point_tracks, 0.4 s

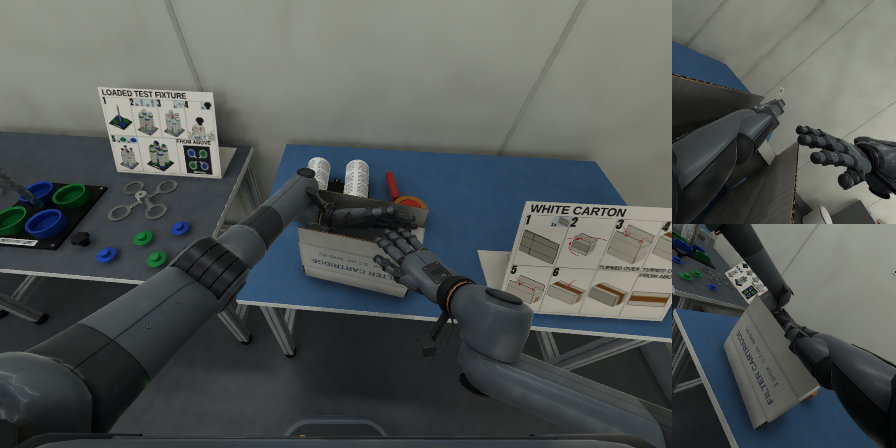R 137 119 586, -9 40 91, -39 -86 33, 28, tips 58 103 74, 33 143 96, 6 153 101, -22 144 97. L 101 45 636, 46 71 -54, -89 36 -28, 26, tips 58 -103 74, 33 -141 99, 6 -150 105, -22 -145 95. Base. Head 0 52. Camera 1518, 0 -62 -78
0: (424.3, 266.2, 0.476)
1: (408.0, 292.5, 0.577)
2: (396.9, 270.5, 0.594)
3: (0.058, 0.103, 0.074)
4: (0.033, 0.143, 0.096)
5: (0.006, 0.153, 0.101)
6: (-0.022, 0.144, 0.097)
10: (353.7, 206.6, 0.701)
11: (371.5, 247.2, 0.630)
12: (389.0, 239.3, 0.643)
13: (0.058, -0.103, 0.074)
14: (0.033, -0.141, 0.099)
15: (0.006, -0.150, 0.105)
16: (-0.022, -0.145, 0.095)
base: (0.000, 0.000, 0.000)
head: (0.001, 0.902)

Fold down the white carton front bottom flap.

0: (403.8, 278.5, 0.488)
1: (389.8, 298.8, 0.594)
2: (382.5, 276.1, 0.608)
4: (0.033, 0.142, 0.096)
6: (-0.022, 0.144, 0.098)
10: (353.8, 208.8, 0.707)
11: (371.4, 248.8, 0.634)
12: (388.9, 241.1, 0.647)
14: (0.033, -0.143, 0.095)
15: (0.006, -0.153, 0.102)
16: (-0.022, -0.145, 0.097)
head: (0.001, 0.904)
